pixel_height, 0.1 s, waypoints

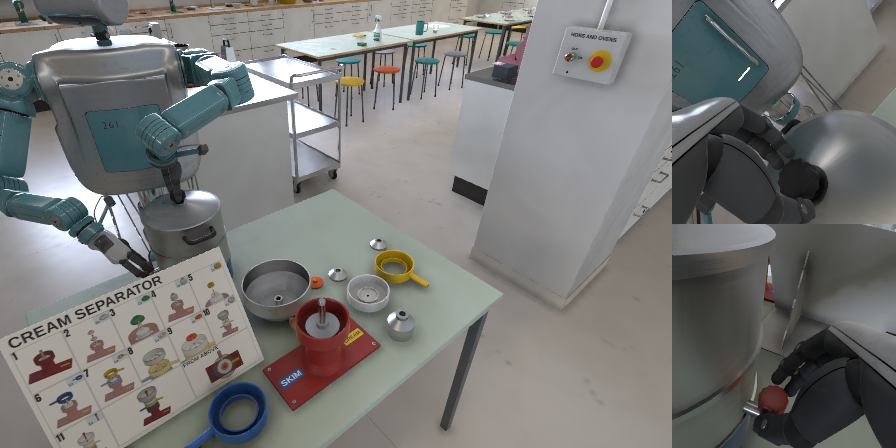R -515 696 796, 39 86 32, 63 0 -77, 33, tips 17 22 124, 22 71 126, 3 69 125. L -417 515 883, -1 100 0, 50 0 -87, 43, tips 14 -16 124, 22 -74 125, 4 -73 126. Base. Camera 824, 0 57 82, 100 0 0

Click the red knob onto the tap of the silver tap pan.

R141258151501500500525t499488500i499512500m501514501 L171174354500500500515t502505500i499492500m500490500 B500500500
